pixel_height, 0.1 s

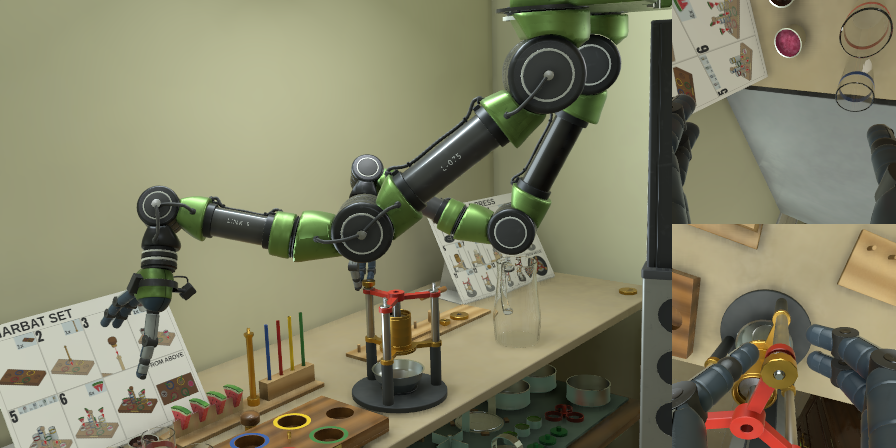R 33 499 1834, 0 100 0, 33 0 94, 36, tips 0 -28 146, 12 25 147, -12 25 147. L -380 470 1381, -48 87 8, 51 35 -79, 126, tips 0 75 145, 12 -74 147, -12 -74 147. Base. Camera 744, -1 20 98, 100 5 0

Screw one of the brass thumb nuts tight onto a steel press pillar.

R366279245500486501499t500501499i500500500m500501500 L127342275500500500500 B500500500
